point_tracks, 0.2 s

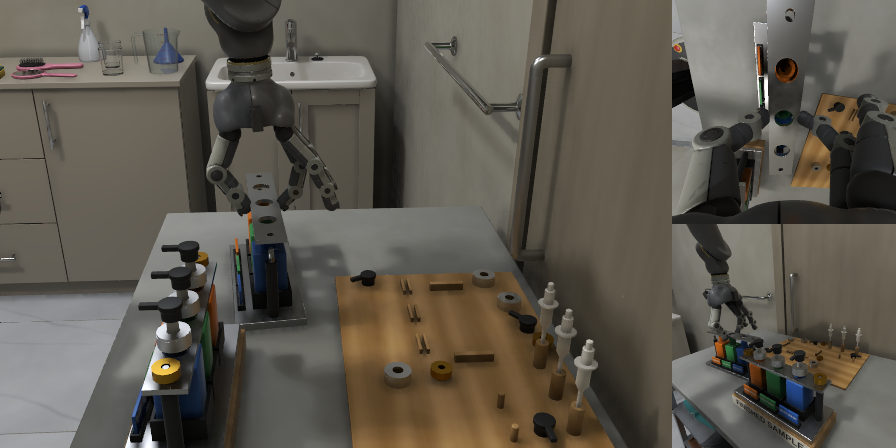R -106 -38 1017, 6 90 42, 98 -12 13, 35, tips 0 -31 175, 30 102 173, 0 28 178, -30 95 176. Camera 537, 0 -91 -42
0: (254.2, 117.7, 0.966)
1: (244.1, 199.2, 1.014)
2: (281.5, 194.8, 1.021)
3: (0.000, -0.031, 0.175)
4: (0.030, 0.102, 0.173)
5: (0.000, 0.028, 0.178)
6: (-0.030, 0.095, 0.176)

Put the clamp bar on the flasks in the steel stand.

0: (253.8, 121.9, 0.969)
1: (248.6, 202.4, 1.017)
2: (276.1, 199.2, 1.023)
3: (0.000, -0.003, 0.165)
4: (0.030, 0.102, 0.174)
5: (0.000, -0.012, 0.160)
